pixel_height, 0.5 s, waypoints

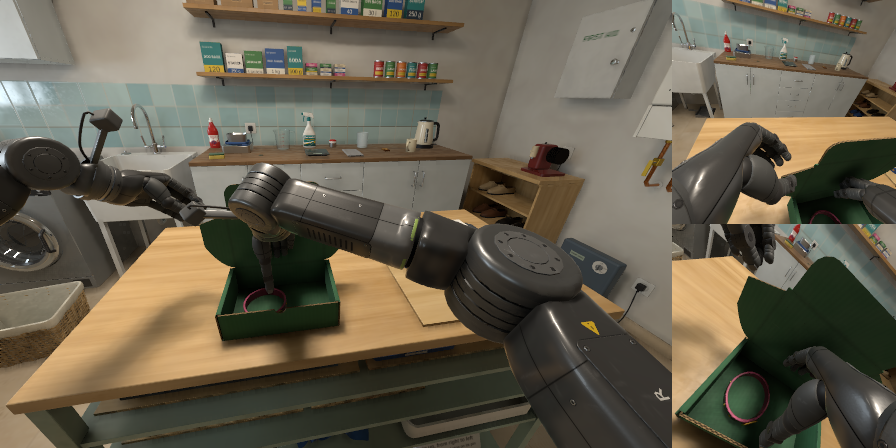R -130 318 429, 0 100 1, -18 -1 98, 96, tips 15 -9 124, 21 102 125, 4 103 125, -13 103 121, -28 101 104. L -284 213 479, 69 70 19, 27 0 -96, 20, tips 15 -29 124, 21 -64 126, 4 -64 125, -12 -65 122, -28 -67 110. Base. Head -4 16. Camera 431, 1 45 89, 100 -2 0

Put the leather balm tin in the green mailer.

R330262120500500500483t500510500i500491500m500491500r500489500l500493503 L196210218500500500501t500501500i500500500m500500500r500500500l500500500 B500500500
